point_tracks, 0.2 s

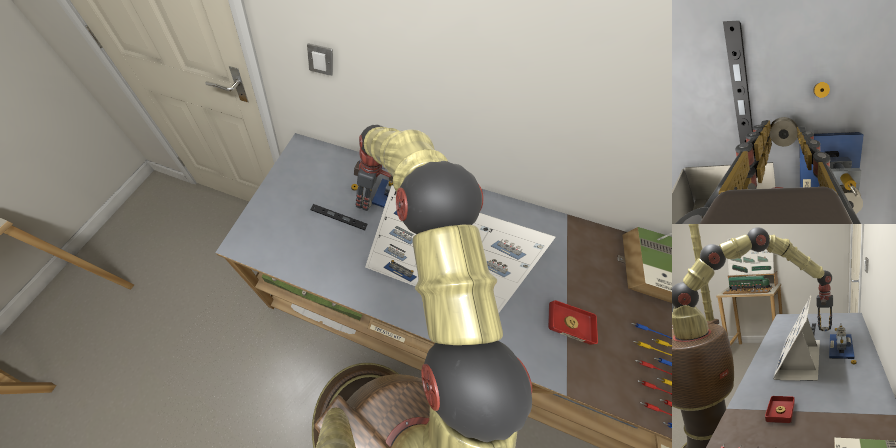R 104 -88 998, 0 49 87, 40 -80 45, 42. Base. Camera 885, 0 -49 -87
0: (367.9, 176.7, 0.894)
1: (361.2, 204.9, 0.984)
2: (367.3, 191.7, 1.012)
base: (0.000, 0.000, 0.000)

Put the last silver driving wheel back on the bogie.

0: (379.2, 169.6, 0.861)
1: (371.7, 198.5, 0.954)
2: (376.9, 187.0, 0.978)
